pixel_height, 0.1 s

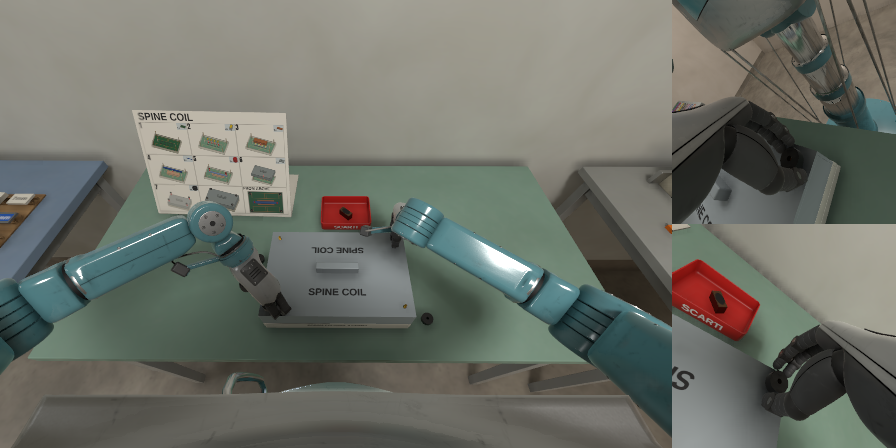R 151 564 382, 1 100 0, 24 0 97, 32, tips 15 23 124, 24 70 126, 6 70 126. L -144 564 207, -1 100 0, -81 -1 59, 32, tips 16 -23 125, 23 -70 126, 7 -70 125. Base. Head 0 53. Camera 668, 0 80 60, 100 0 0

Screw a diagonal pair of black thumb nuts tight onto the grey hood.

R395235104499442501502t500500500i500501500m500502500 L268303103500442500503t500501500i500498500m500499500 B500500500
